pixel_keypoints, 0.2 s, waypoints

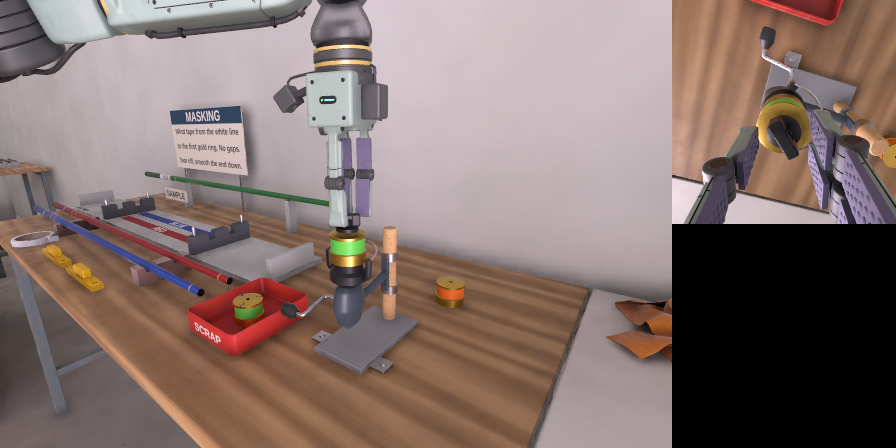R 13 -22 444, 3 96 28, 40 -27 87, 38. Camera 309, -3 -96 -28

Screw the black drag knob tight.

R507316500502480498516464502
